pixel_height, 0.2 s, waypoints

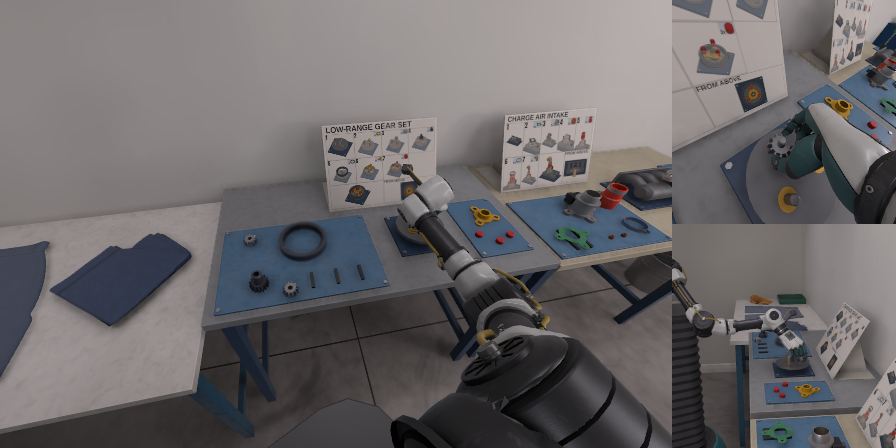R 268 586 671, -25 93 27, 75 1 66, 18, tips 15 23 124, 16 69 125, 6 45 63, -10 43 56, -22 42 51. Base. Head -33 43. Camera 640, 0 69 72, 100 0 0

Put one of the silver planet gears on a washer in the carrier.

R416211055500500500485t501511498i501489498m500500500r500500500l500500500 B500500500
